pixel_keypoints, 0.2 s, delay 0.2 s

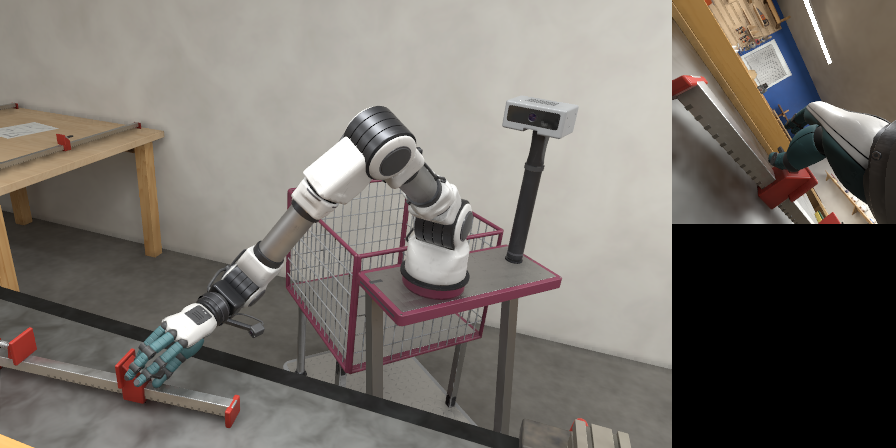R -305 254 871, -63 76 -17, -6 -27 -96, 55, tips 25 36 125, 21 106 124, 4 106 125, -12 50 118. Camera 667, 6 -91 -41

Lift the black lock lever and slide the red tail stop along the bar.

R362637501324725490310725512t502516493i500500500r501499501
